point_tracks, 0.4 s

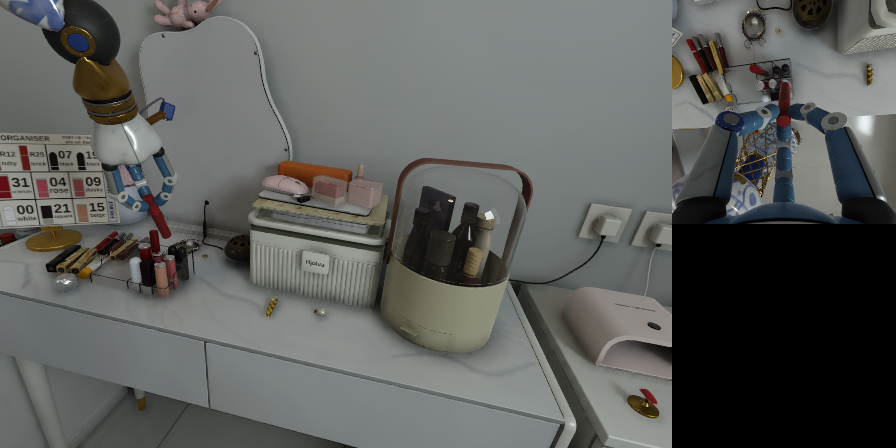R -312 -43 577, -8 71 70, 63 58 -52, 13, tips 0 -15 147, 12 7 147, -12 7 147. Base. Camera 419, 9 -92 -39
0: (121.9, 132.5, 0.493)
1: (144.1, 191.6, 0.586)
2: (150.9, 202.3, 0.569)
3: (0.000, -0.015, 0.147)
4: (0.012, 0.007, 0.147)
5: (-0.012, 0.007, 0.147)
base: (0.000, 0.000, 0.000)

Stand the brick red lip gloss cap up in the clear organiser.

0: (155.3, 116.6, 0.601)
1: (157.4, 180.6, 0.657)
2: (157.7, 184.2, 0.641)
3: (0.000, -0.010, 0.145)
4: (0.006, 0.004, 0.144)
5: (-0.006, 0.003, 0.144)
